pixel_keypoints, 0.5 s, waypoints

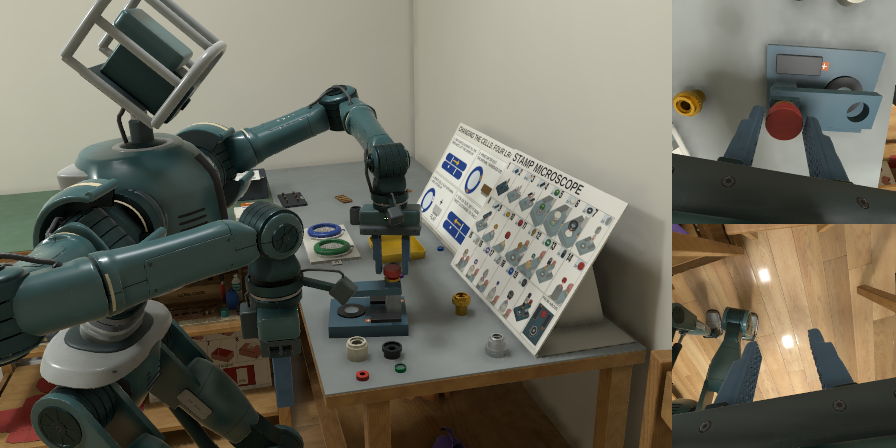R -67 204 832, 5 94 33, 12 32 -94, 47. L 107 82 1247, 6 94 33, -98 -1 21, 40. Base. Camera 616, -5 -94 -33

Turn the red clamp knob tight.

R440610500 L553474500543562499566563501 B500500500
